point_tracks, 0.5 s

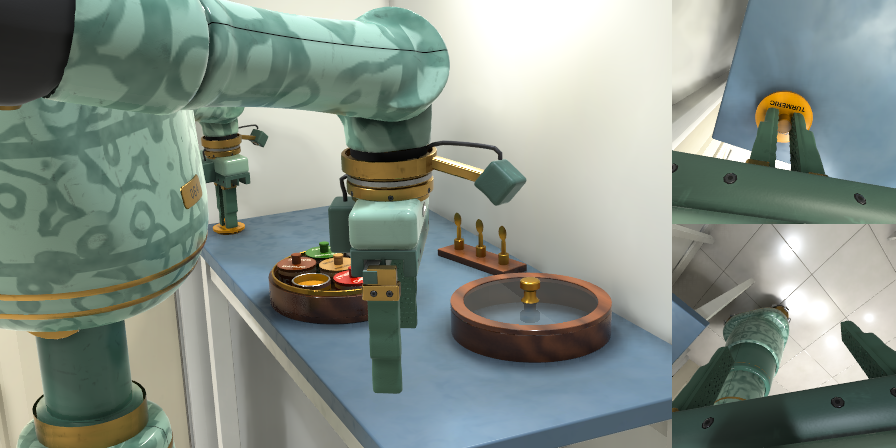R 46 91 813, 5 96 29, -16 30 -94, 110. L -191 -8 1875, 5 95 30, 51 23 -83, 13. Base. Camera 550, -5 -96 -29
0: (389.4, 190.8, 0.778)
1: (403.6, 309.7, 0.874)
2: (385.5, 377.9, 0.752)
10: (221.6, 152.8, 1.840)
11: (231.5, 220.7, 1.862)
12: (223.4, 216.5, 1.889)
base: (0.000, 0.000, 0.000)

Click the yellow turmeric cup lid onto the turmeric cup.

0: (389.4, 190.8, 0.778)
1: (403.7, 309.7, 0.874)
2: (385.6, 377.9, 0.752)
10: (229.6, 129.6, 1.782)
11: (237.3, 199.4, 1.809)
12: (233.4, 196.7, 1.826)
